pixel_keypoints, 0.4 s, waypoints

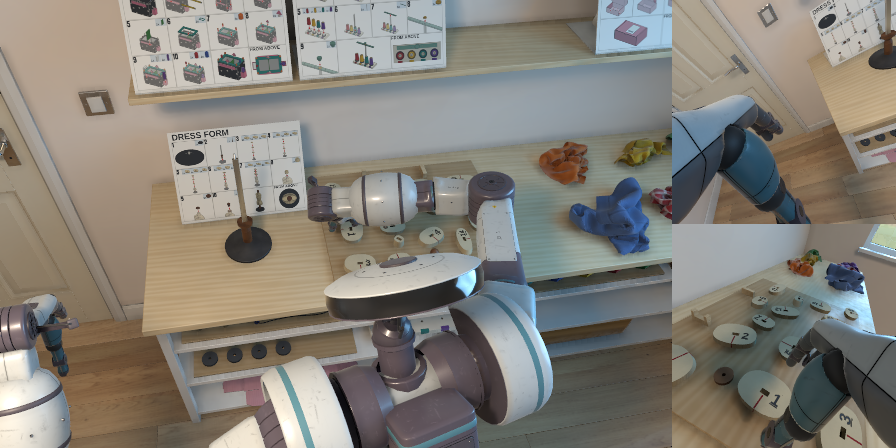R 46 -1 1741, -9 43 90, 96 -21 20, 65, tips 21 -1 153, 22 116 155, 9 54 93. L -591 248 1190, -1 68 73, 38 68 -63, 119, tips 22 14 152, 30 -130 154, 6 -130 154. Base. Camera 2150, 1 -68 -73

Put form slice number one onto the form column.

R519476507504505508526498506t501501500i500500500m500500500 L203623501226712500223633500 B500500500
